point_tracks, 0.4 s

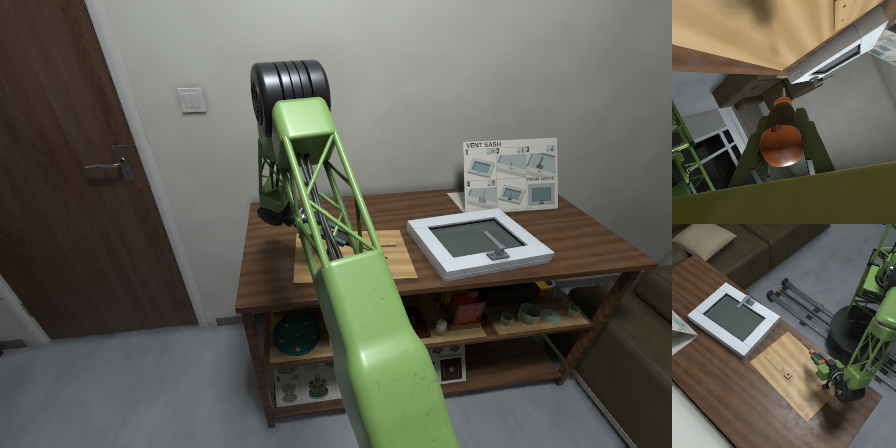R 34 48 1018, 91 41 6, 28 -71 65, 31. Camera 738, 0 -83 -56
0: (310.6, 222.6, 1.010)
1: (343.7, 244.7, 1.001)
2: (347.9, 232.6, 1.034)

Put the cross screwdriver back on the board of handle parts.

0: (310.3, 238.4, 1.012)
1: (345.3, 252.3, 1.035)
2: (345.0, 248.2, 1.052)
